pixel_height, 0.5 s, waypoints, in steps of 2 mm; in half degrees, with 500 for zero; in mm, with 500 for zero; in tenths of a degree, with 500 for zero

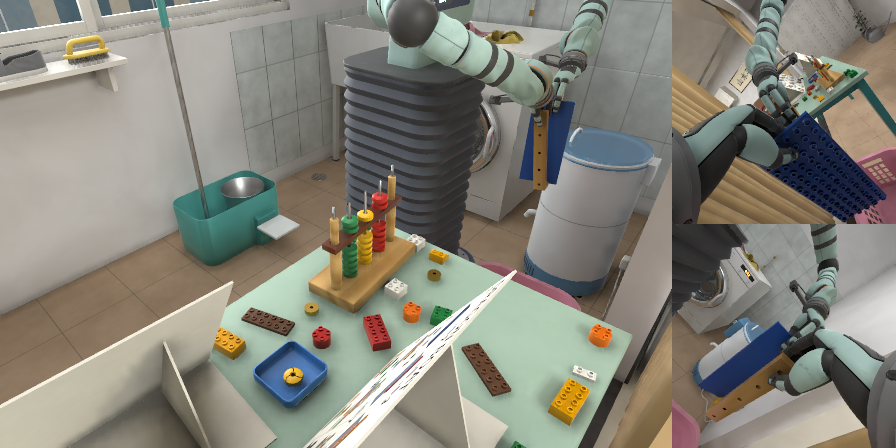R 488 405 1049, 32 92 24, 56 -39 73, 7, tips 13 28 104, 20 47 105, 5 47 105. L 535 400 1104, -21 92 -32, 43 38 82, 2, tips 13 -30 104, 20 -45 105, 5 -46 104. Base. Camera 1320, -1 55 83, 100 3 0

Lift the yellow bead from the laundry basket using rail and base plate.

R548097483500500500493t500515495i498491496m500492496 L560087486500500500498t502485495i498508497m499509495
